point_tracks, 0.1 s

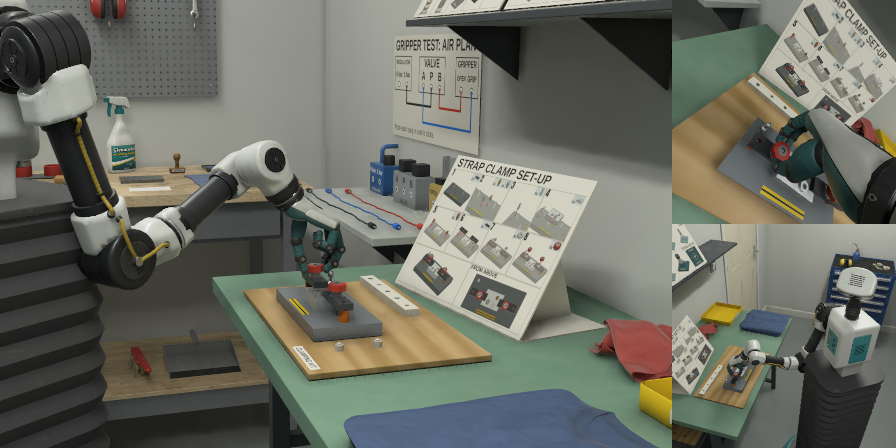R -38 76 1633, -1 98 20, 93 -6 37, 24, tips 15 27 125, 24 66 125, 6 66 125, -10 41 57, -22 41 52. Base. Camera 481, 0 -98 -19
0: (314.6, 199.9, 1.609)
1: (303.1, 265.0, 1.625)
2: (325.1, 263.1, 1.642)
3: (0.015, 0.027, 0.125)
4: (0.024, 0.066, 0.125)
5: (0.006, 0.066, 0.125)
6: (-0.010, 0.041, 0.057)
7: (-0.022, 0.041, 0.052)
base: (0.000, 0.000, 0.000)

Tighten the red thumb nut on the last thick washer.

0: (314.7, 199.7, 1.610)
1: (306.5, 263.7, 1.635)
2: (322.1, 264.2, 1.632)
3: (0.016, 0.039, 0.122)
4: (0.023, 0.059, 0.124)
5: (0.006, 0.061, 0.123)
6: (-0.010, 0.042, 0.056)
7: (-0.021, 0.041, 0.052)
